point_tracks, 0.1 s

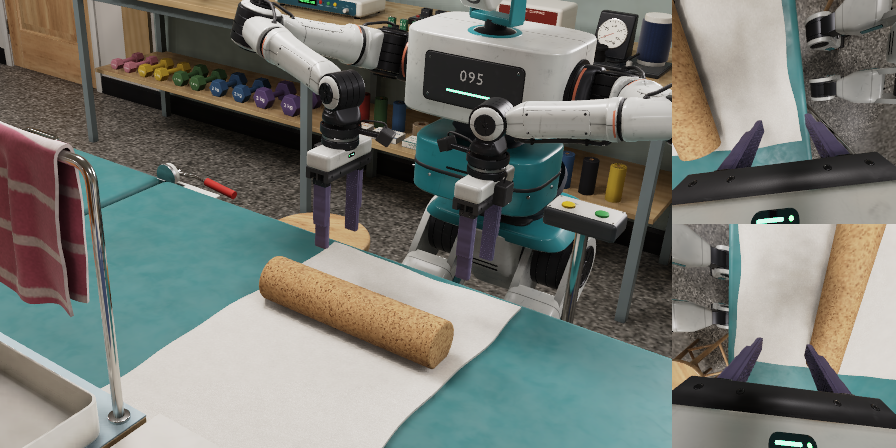R 2 14 1473, -3 90 43, -59 33 -74, 79. L 241 66 1434, -3 90 44, 59 -34 73, 77. Base. Camera 775, 2 -89 -45
0: (338.3, 167.8, 1.421)
1: (352.0, 221.5, 1.509)
2: (319.5, 240.4, 1.437)
10: (482.0, 197.8, 1.381)
11: (487.2, 250.7, 1.469)
12: (461.1, 271.8, 1.398)
base: (0.000, 0.000, 0.000)

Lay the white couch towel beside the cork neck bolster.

0: (350.5, 171.4, 1.470)
1: (363.3, 222.5, 1.559)
2: (332.4, 241.5, 1.487)
10: (481.5, 201.8, 1.384)
11: (486.7, 254.5, 1.473)
12: (460.7, 275.7, 1.401)
